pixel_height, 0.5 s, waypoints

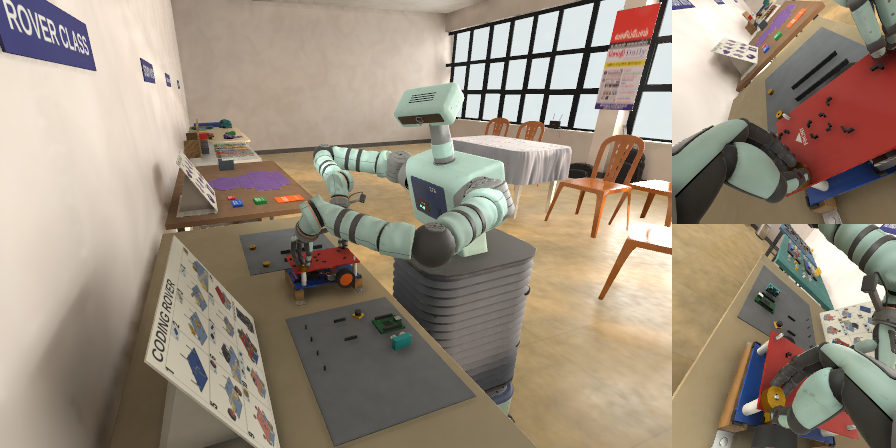R 16 460 1038, 0 100 0, -6 0 -100, 14, tips 5 26 103, 20 51 104, 5 52 104. L -101 454 895, 0 100 0, 61 0 -80, 9, tips 22 -28 103, 19 -50 104, 5 -50 104. Base. Camera 560, 0 35 94, 100 1 0

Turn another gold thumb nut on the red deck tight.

R342241105500478501506t500497500i500503500m500503500 L302262107500501499521t488512501i502488502m501490501 B500500500
